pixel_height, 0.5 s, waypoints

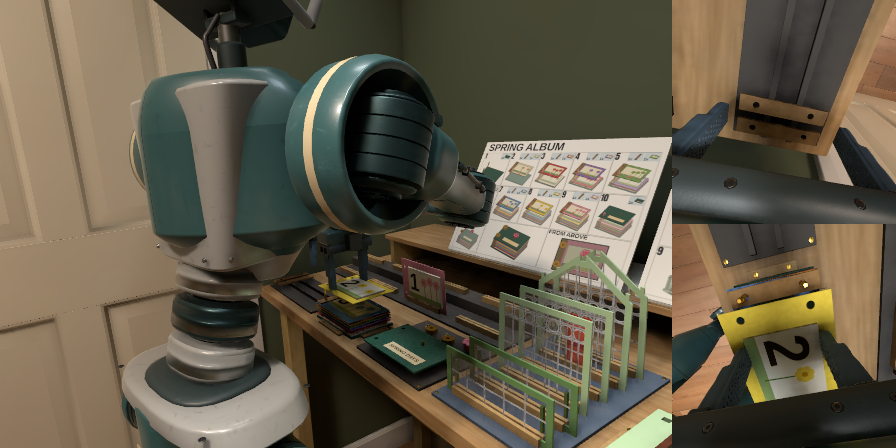R 4 319 925, 1 100 0, 86 -1 51, 71. L -144 353 1180, 0 100 0, -86 0 -50, 110. Base. Camera 409, -2 20 98, 100 7 0

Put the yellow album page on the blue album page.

R344279084501500501490 L294265056500500500500 B500500500
